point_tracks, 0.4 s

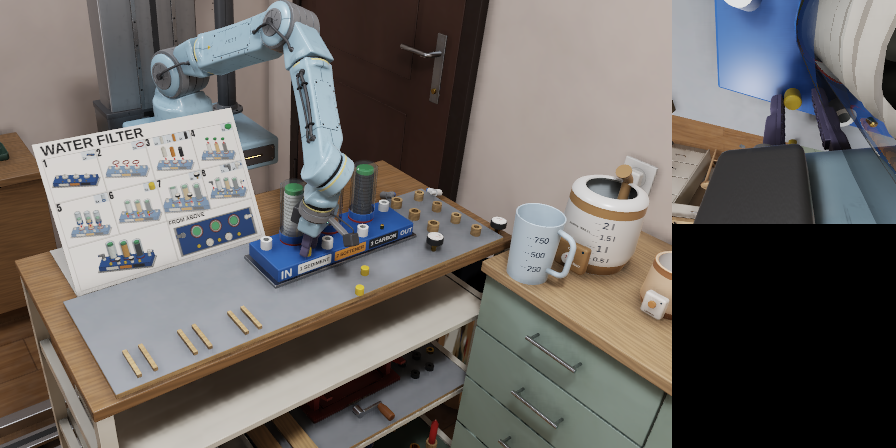R -61 52 1310, -23 79 56, 41 -45 80, 28. Base. Camera 1584, 5 -86 -51
0: (317.9, 200.5, 1.243)
1: (299.7, 254.1, 1.291)
2: (310.2, 242.8, 1.329)
base: (0.000, 0.000, 0.000)

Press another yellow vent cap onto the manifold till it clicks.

0: (324.7, 177.5, 1.217)
1: (307.0, 234.5, 1.262)
2: (315.4, 222.1, 1.304)
